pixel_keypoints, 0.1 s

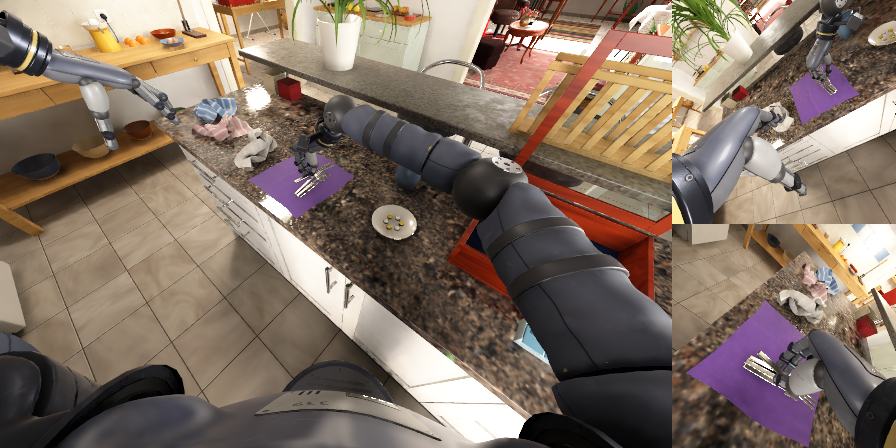R -81 -148 655, 0 62 78, -79 -48 38, 5, tips 15 35 125, 21 57 125, 4 54 125, -12 51 121, -28 53 109. L -373 -183 436, 0 62 79, -60 63 -49, 96, tips 15 12 123, 21 -106 124, 4 -106 125, -13 -107 122, -28 -104 102. Base. Head 6 52. Camera 482, 0 -62 -78

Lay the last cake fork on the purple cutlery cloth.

R466379542473434540468431534t498515495i500494498m501493497r501500500l500501500 L256247499 B500500500 E499500
